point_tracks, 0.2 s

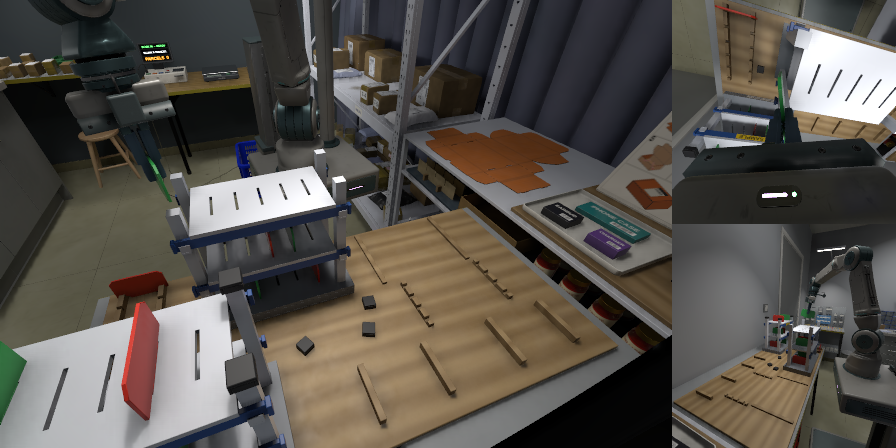R -276 -80 468, 11 83 54, 79 -40 45, 3. Base. Camera 1420, -1 -78 -63
0: (113.6, 85.4, 0.403)
1: (145.2, 172.7, 0.463)
2: (161.4, 167.7, 0.474)
base: (0.000, 0.000, 0.000)

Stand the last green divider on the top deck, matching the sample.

0: (154.0, 90.3, 0.437)
1: (180.0, 169.6, 0.502)
2: (192.7, 166.2, 0.508)
